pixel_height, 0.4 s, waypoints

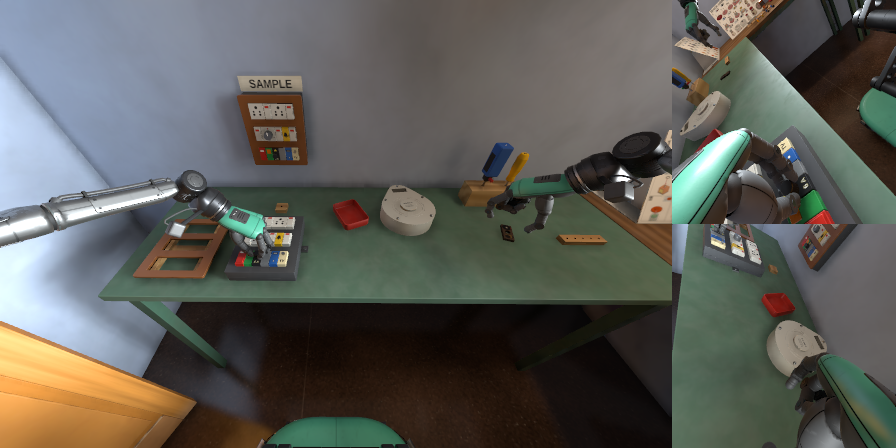R 416 371 392, 1 100 -2, -77 3 64, 43, tips 15 7 119, 15 86 119, 6 44 74, -10 40 66, -22 39 59. L -211 469 376, 0 100 0, -100 0 6, 10, tips 16 -33 124, 24 -57 125, 6 -58 125, -10 -43 56, -22 -42 51. Base. Head 0 38. Camera 539, 0 69 72, 100 0 0

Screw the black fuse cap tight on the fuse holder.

R508221168500500500499i500500500m500500500r500500500l500500500 L256252071500603500490t500486496i498507497m500506497r500500500l501500500 B500500500
